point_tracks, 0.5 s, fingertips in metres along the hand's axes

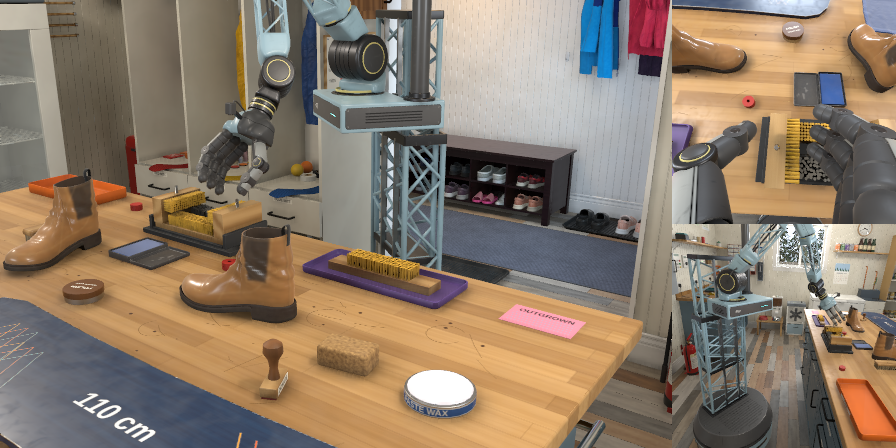R -241 -92 1535, -37 90 -25, -80 -17 58, 72, tips 0 -49 176, 30 46 178, 0 46 178, -30 46 178. Base. Camera 530, -1 -95 -31
0: (248.5, 134.9, 1.565)
1: (241.9, 184.3, 1.509)
2: (212.6, 178.7, 1.562)
3 thumb: (0.000, -0.049, 0.176)
4 index: (0.030, 0.046, 0.178)
5 middle: (0.000, 0.046, 0.178)
6 ring: (-0.030, 0.046, 0.178)
base: (0.000, 0.000, 0.000)

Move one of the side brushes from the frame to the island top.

0: (249.4, 154.0, 1.581)
1: (242.5, 203.6, 1.525)
2: (213.7, 197.4, 1.578)
4 index: (0.030, 0.047, 0.178)
